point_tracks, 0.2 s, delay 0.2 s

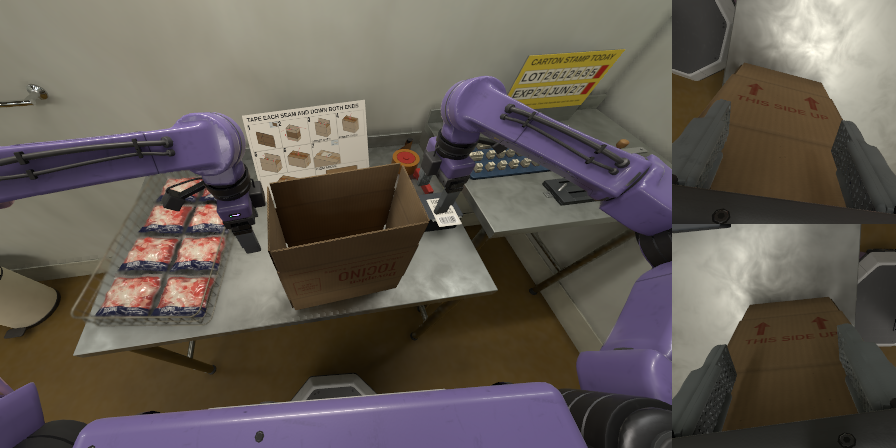R 219 -68 580, 0 59 81, 25 79 -57, 77. L -173 11 521, 0 59 81, -24 -79 57, 77. Base. Head -4 54. Camera 734, 0 -59 -81
0: (450.8, 149.6, 0.483)
1: (422.1, 178.3, 0.607)
2: (441.8, 209.1, 0.552)
10: (231.0, 187.3, 0.424)
11: (249.0, 210.4, 0.549)
12: (251.5, 248.6, 0.494)
base: (0.000, 0.000, 0.000)
head: (-0.069, 0.944)

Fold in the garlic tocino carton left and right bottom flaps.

0: (436.9, 155.2, 0.473)
1: (411.2, 183.1, 0.598)
2: (429.1, 215.1, 0.543)
10: (244.7, 184.0, 0.429)
11: (260.0, 207.6, 0.554)
12: (262.5, 245.3, 0.498)
